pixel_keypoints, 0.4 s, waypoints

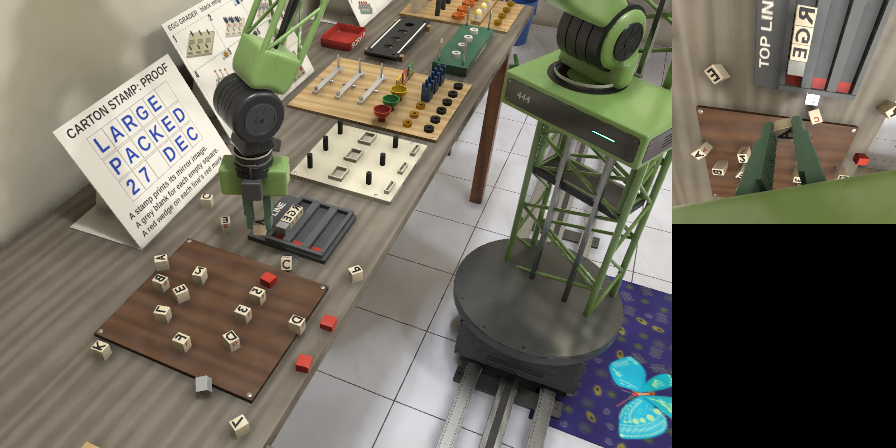R -136 5 1110, 0 77 64, 100 3 -3, 21. Base. Camera 1611, 0 -77 -64

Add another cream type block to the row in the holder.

R452380569448456567462461562 B500500500
